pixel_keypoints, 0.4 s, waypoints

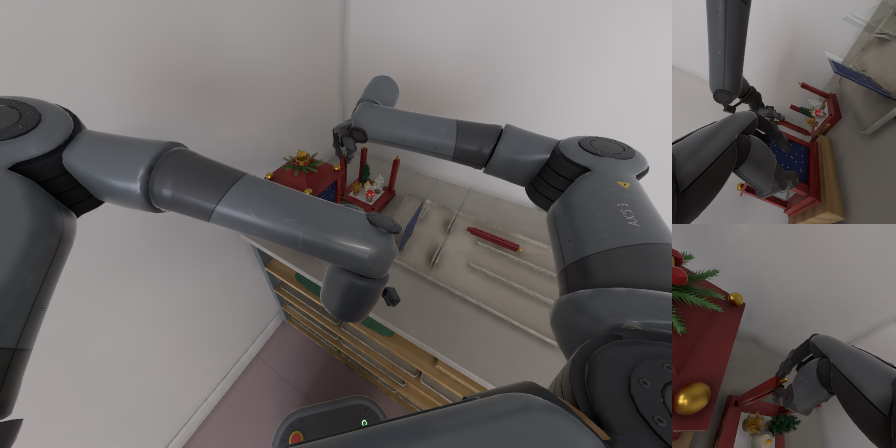R 29 -203 675, 6 60 79, -55 -65 53, 2, tips 16 34 123, 25 60 124, 6 45 63, -14 43 56. L 10 13 499, -32 12 94, -34 91 -23, 17, tips 17 -23 124, 25 -69 125, 6 -44 75, -13 -40 67. Base. Camera 516, 0 -69 -72

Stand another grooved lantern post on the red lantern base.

R509342507510402508507399501t502508498i499492497m500500500r500500500 L527498500501517501505498498t500500499i500500500m500500500r500501500 B500500500
